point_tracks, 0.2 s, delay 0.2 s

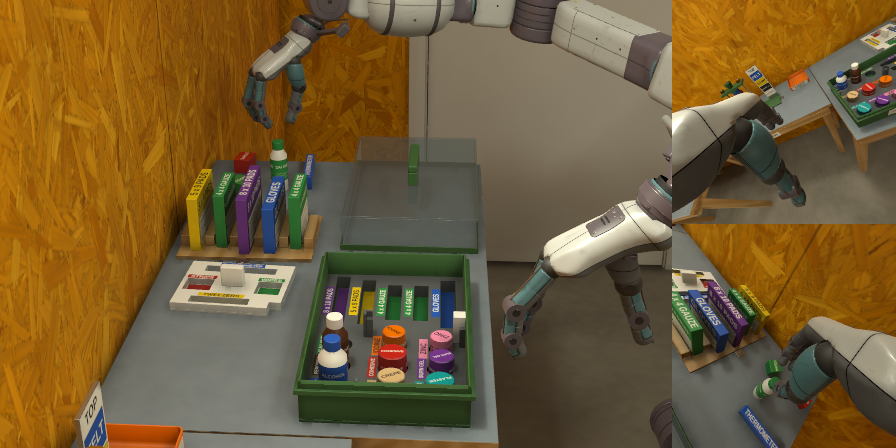R -116 -216 2158, 3 90 44, -94 18 -31, 29, tips 21 33 153, 30 83 155, 6 83 155. L 271 122 1194, 2 90 44, 100 -4 3, 119, tips 21 14 152, 30 -130 154, 6 -130 154. Base. Camera 913, -2 -90 -44
0: (274.3, 58.0, 2.106)
1: (288.9, 113.9, 2.165)
2: (265.6, 117.4, 2.150)
3: (0.021, 0.033, 0.153)
4: (0.030, 0.083, 0.155)
5: (0.006, 0.083, 0.155)
10: (587.0, 236.8, 1.141)
11: (640.0, 330.2, 1.196)
12: (516.3, 335.7, 1.192)
13: (0.021, 0.014, 0.152)
14: (0.030, -0.130, 0.154)
15: (0.006, -0.130, 0.154)
base: (0.000, 0.000, 0.000)

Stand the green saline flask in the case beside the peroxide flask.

0: (274.2, 64.5, 2.114)
1: (288.7, 119.8, 2.174)
2: (265.4, 123.4, 2.159)
10: (587.0, 237.2, 1.141)
11: (640.1, 330.5, 1.196)
12: (516.4, 336.1, 1.192)
